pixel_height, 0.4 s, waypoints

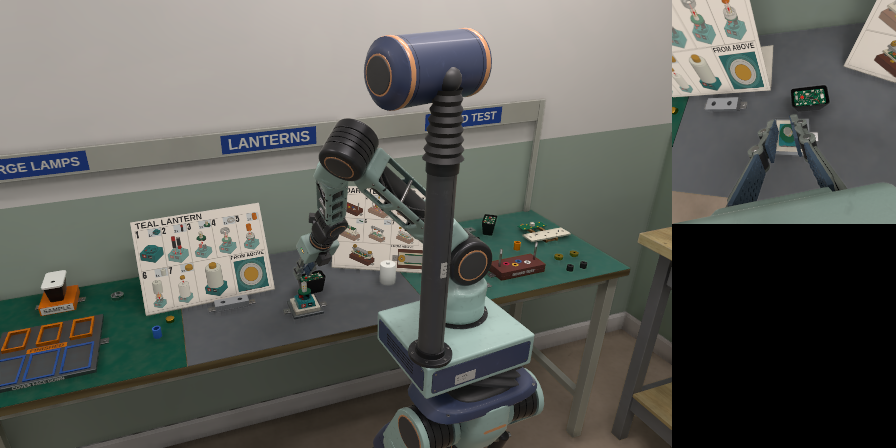R -113 774 1329, -32 81 50, 84 0 54, 23. Base. Camera 907, -1 42 91, 100 2 0

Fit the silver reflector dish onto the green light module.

R303270132 B500511500
